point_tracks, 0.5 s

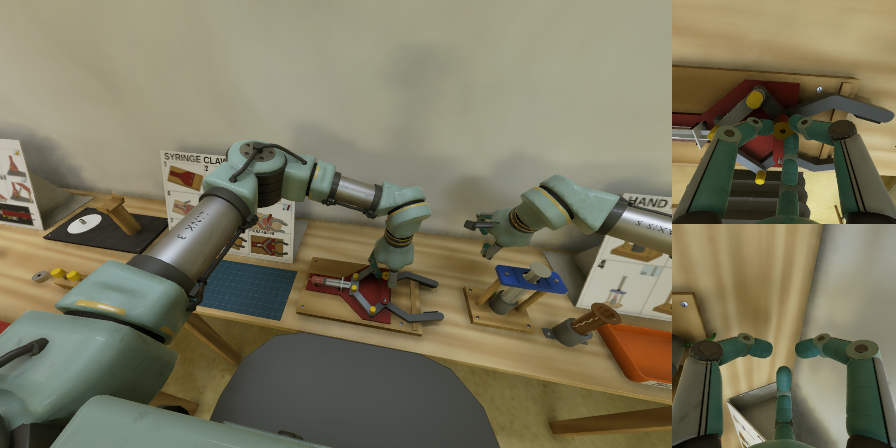R 412 42 607, 16 33 93, 55 -81 20, 29, tips 0 -22 133, 19 11 132, -19 11 133. L 136 137 603, 0 71 71, 92 -28 28, 17, tips 0 15 144, 9 -16 145, -17 1 144. Base. Camera 580, 0 -71 -71
0: (514.3, 224.0, 0.495)
1: (484.6, 246.3, 0.602)
2: (492.1, 231.3, 0.611)
3: (0.000, -0.022, 0.133)
4: (0.019, 0.011, 0.132)
5: (-0.019, 0.011, 0.133)
10: (394.0, 245.9, 0.518)
11: (391.7, 272.0, 0.608)
12: (379.9, 276.8, 0.598)
13: (0.000, 0.015, 0.144)
14: (0.009, -0.016, 0.145)
15: (-0.017, 0.001, 0.144)
base: (0.000, 0.000, 0.000)

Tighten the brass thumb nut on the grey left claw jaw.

0: (514.1, 224.0, 0.494)
1: (484.5, 246.3, 0.601)
2: (492.1, 231.2, 0.611)
3: (0.000, -0.023, 0.132)
5: (-0.019, 0.011, 0.132)
10: (394.0, 245.9, 0.515)
11: (393.4, 275.8, 0.598)
12: (378.3, 273.2, 0.603)
13: (-0.001, -0.008, 0.130)
14: (-0.015, 0.017, 0.116)
15: (0.024, 0.001, 0.117)
